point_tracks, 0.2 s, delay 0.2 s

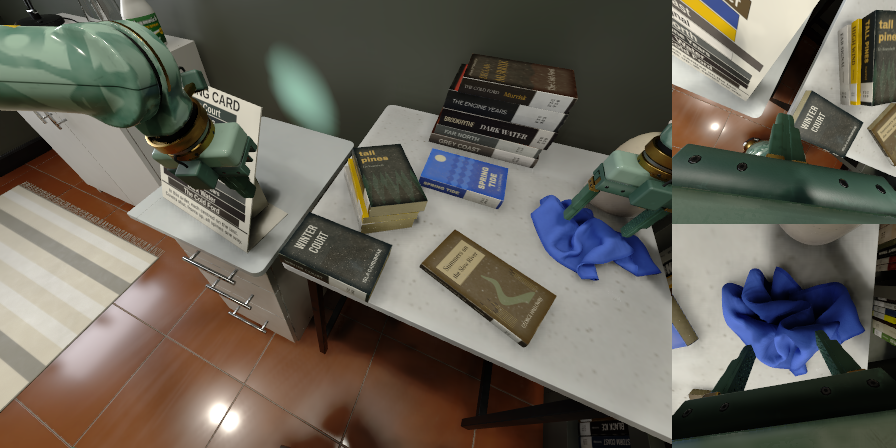R 467 -6 488, 0 62 79, 90 34 -27, 80. L -141 -55 433, 24 38 89, 96 3 -27, 0. Base. Head 9 52. Camera 1190, 0 -62 -78
0: (661.5, 166.7, 0.394)
1: (566.8, 210.2, 0.501)
2: (632.0, 229.1, 0.475)
10: (191.3, 138.3, 0.326)
11: (250.8, 188.1, 0.430)
12: (239.7, 188.1, 0.436)
base: (0.000, 0.000, 0.000)
head: (0.150, 0.900)

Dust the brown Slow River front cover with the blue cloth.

0: (637.6, 188.2, 0.427)
1: (553.6, 224.6, 0.535)
2: (613.7, 243.0, 0.508)
10: (191.4, 138.2, 0.326)
11: (250.8, 188.0, 0.431)
12: (239.7, 188.0, 0.436)
